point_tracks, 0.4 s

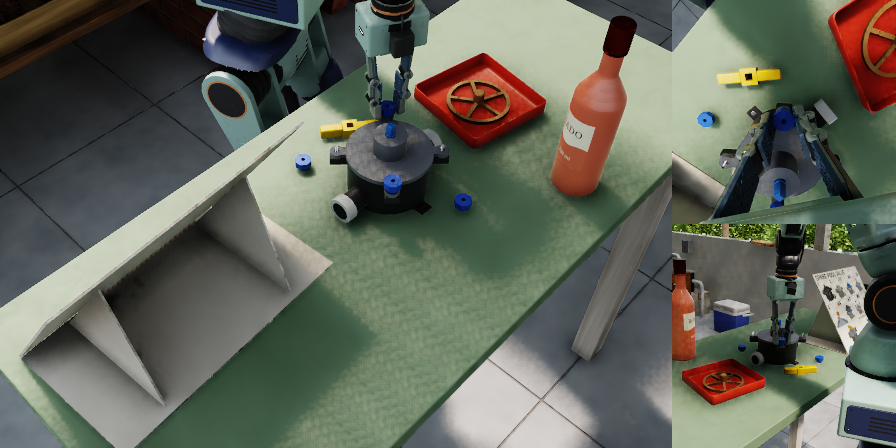R 83 -196 1324, 1 65 76, 94 -26 21, 27. Camera 992, 0 -64 -77
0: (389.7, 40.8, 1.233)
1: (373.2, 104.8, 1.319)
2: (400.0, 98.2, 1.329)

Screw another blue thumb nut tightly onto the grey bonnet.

0: (390.7, 38.7, 1.230)
1: (370.1, 104.1, 1.315)
2: (403.3, 95.7, 1.328)
